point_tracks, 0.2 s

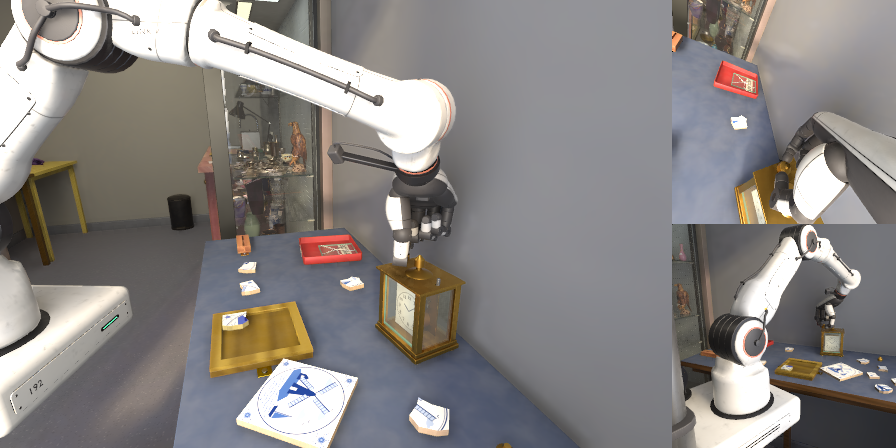R 127 68 648, 0 95 30, 35 -28 89, 7, tips 24 45 155, 25 85 157, 9 62 96, -14 59 85, -31 57 77. Base. Camera 398, -1 -96 -30
0: (407.4, 196.3, 0.613)
1: (401.8, 262.2, 0.636)
2: (404.4, 256.7, 0.661)
3: (0.024, 0.045, 0.155)
4: (0.025, 0.085, 0.157)
5: (0.009, 0.062, 0.096)
6: (-0.014, 0.059, 0.085)
7: (-0.031, 0.057, 0.077)
base: (0.000, 0.000, 0.000)

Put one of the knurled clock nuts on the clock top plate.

0: (407.1, 197.2, 0.613)
1: (401.7, 262.6, 0.638)
2: (404.0, 257.9, 0.659)
3: (0.025, 0.048, 0.154)
4: (0.025, 0.083, 0.156)
6: (-0.015, 0.058, 0.085)
7: (-0.030, 0.057, 0.078)
